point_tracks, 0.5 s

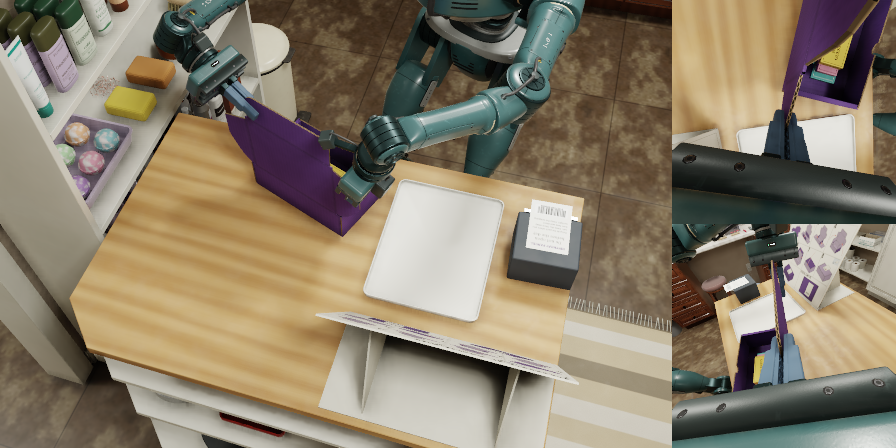R -150 -208 1362, 72 70 -1, -62 63 -46, 2. L 34 -50 1337, -20 38 90, 61 -68 42, 2. Base. Camera 2051, -4 -58 -82
0: (206.6, 64.8, 1.363)
1: (257.4, 106.7, 1.367)
2: (249.2, 113.5, 1.357)
10: (369.9, 165.0, 1.228)
11: (357.5, 191.1, 1.341)
12: (350.2, 199.2, 1.332)
base: (0.000, 0.000, 0.000)

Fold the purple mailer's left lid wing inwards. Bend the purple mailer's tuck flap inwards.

0: (226.7, 57.9, 1.404)
1: (263.3, 106.9, 1.387)
2: (257.1, 106.5, 1.369)
10: (369.8, 164.6, 1.228)
11: (357.0, 191.2, 1.341)
12: (350.4, 198.5, 1.332)
